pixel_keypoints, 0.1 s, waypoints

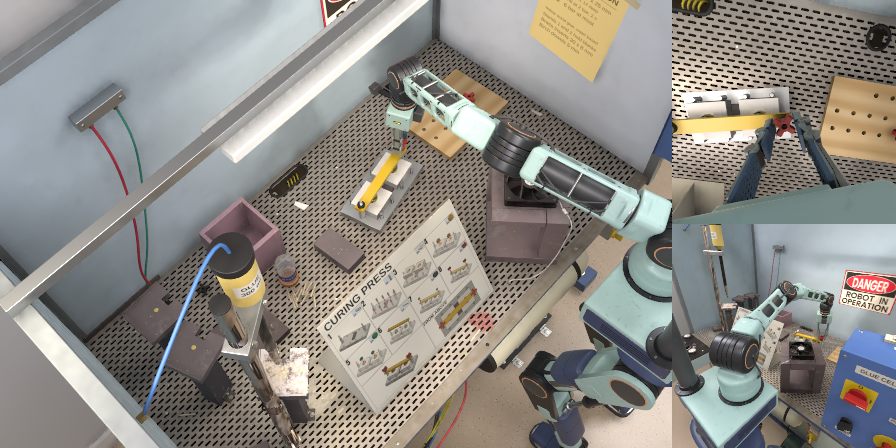R 166 -215 2018, 3 45 89, 34 -84 42, 32. Base. Camera 1746, -9 -51 -86

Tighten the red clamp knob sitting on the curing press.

R566337501562381504566373497 B500500500
